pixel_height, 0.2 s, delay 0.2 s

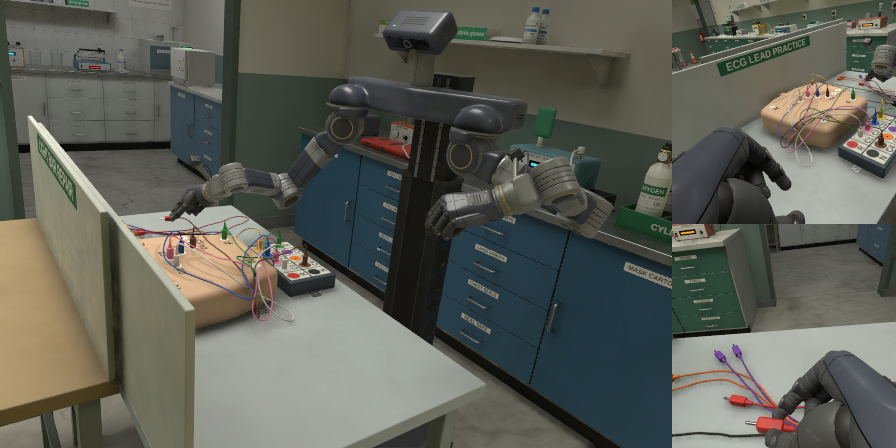R -420 512 1425, -63 74 -22, -32 0 95, 1, tips 15 34 124, 17 56 126, 7 45 63, -10 43 56, -22 42 51. L 240 331 971, -26 85 46, 97 21 16, 11, tips 15 -28 125, 15 -65 126, 7 -43 74, -10 -41 66, -21 -39 60. Base. Camera 590, 3 33 94, 100 -10 0

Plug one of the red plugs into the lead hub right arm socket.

R193200128518442474499t503527489i504473487m500500501r500501500l500500501 L438231259500500500501t500499500i500500500m500500500r500500500l499500500 B500500500
